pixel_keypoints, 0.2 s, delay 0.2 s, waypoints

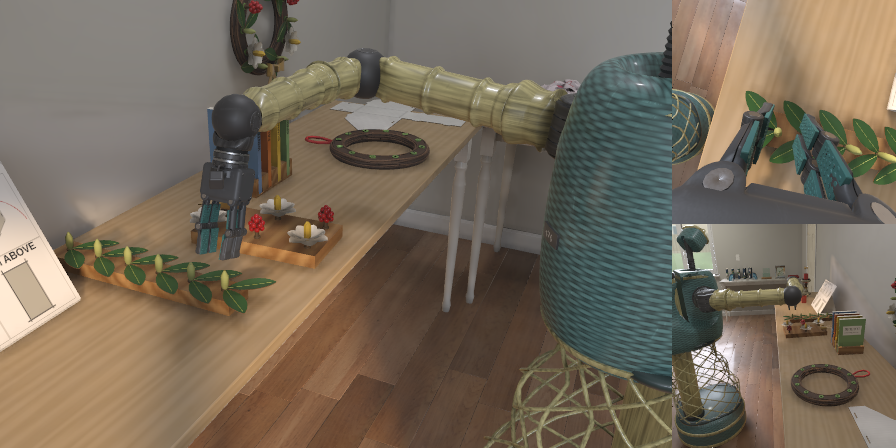R -212 40 1208, -16 98 13, -90 -20 38, 37. Base. Camera 684, 2 -90 -43

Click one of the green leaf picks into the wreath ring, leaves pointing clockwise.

R394477520399577519371565520 B500500500
